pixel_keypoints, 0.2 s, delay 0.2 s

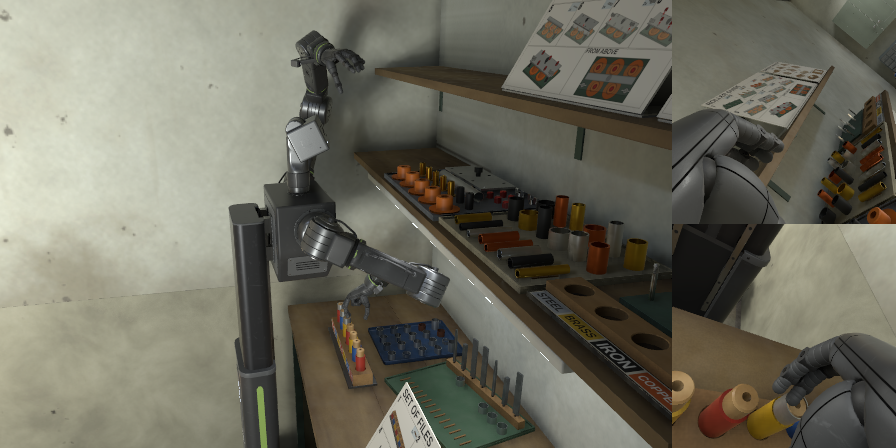R 68 300 1855, 1 96 29, -94 -9 33, 45, tips 13 10 104, 20 68 105, 5 68 105, -8 34 54, -18 34 48. L 30 -380 1494, 43 88 -17, -36 34 87, 81, tips 13 10 103, 18 -89 104, 3 -90 105, -11 -90 102, -24 -88 86. Base. Camera 1816, -2 -95 -32

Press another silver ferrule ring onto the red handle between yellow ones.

R548608454555666449535654462t500500500i500500501m500500500r500500501l500500501 L491228498503300499518268498
